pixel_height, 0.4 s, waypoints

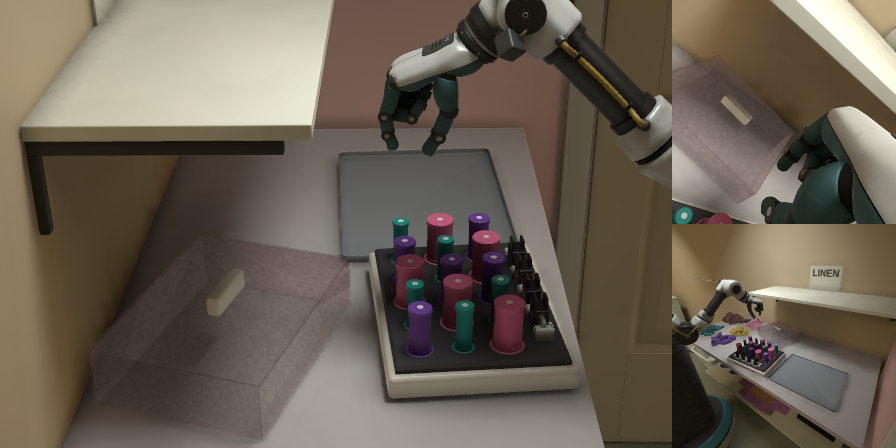R 75 545 1217, -14 99 4, -98 -14 12, 15, tips 15 26 124, 15 68 126, 7 44 74, -10 40 66, -21 39 59. Base. Camera 826, -1 47 88, 100 3 0

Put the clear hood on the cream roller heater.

R410221173499500500501t500499500i500499500m500500500r499500499l500500500 B500500500
